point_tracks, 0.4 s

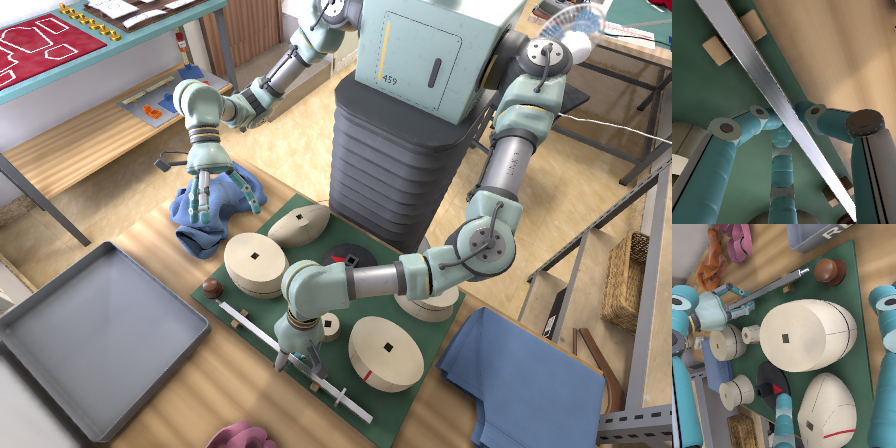R -251 -21 716, 15 98 10, -2 -10 99, 142, tips 0 -82 147, 71 41 147, -71 41 147. L -90 276 699, -20 73 66, -53 48 -70, 6, tips 0 18 146, 5 -5 146, -5 -5 146. Base. Camera 767, 6 -58 -82
0: (207.9, 157.4, 0.704)
1: (204.4, 216.4, 0.635)
2: (229.3, 211.1, 0.797)
3: (0.000, -0.082, 0.147)
4: (0.071, 0.041, 0.147)
5: (-0.071, 0.041, 0.147)
10: (299.8, 324.5, 0.620)
11: (288.4, 359.3, 0.690)
12: (296.0, 350.0, 0.708)
13: (0.000, 0.018, 0.146)
14: (0.005, -0.005, 0.146)
15: (-0.005, -0.005, 0.146)
base: (0.000, 0.000, 0.000)

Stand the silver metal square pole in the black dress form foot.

0: (207.9, 157.4, 0.704)
1: (204.5, 216.4, 0.635)
2: (229.2, 211.0, 0.797)
10: (300.2, 319.8, 0.596)
11: (282.7, 362.1, 0.655)
12: (300.4, 340.7, 0.695)
13: (0.000, -0.014, 0.126)
14: (-0.029, 0.017, 0.110)
15: (0.029, 0.017, 0.109)
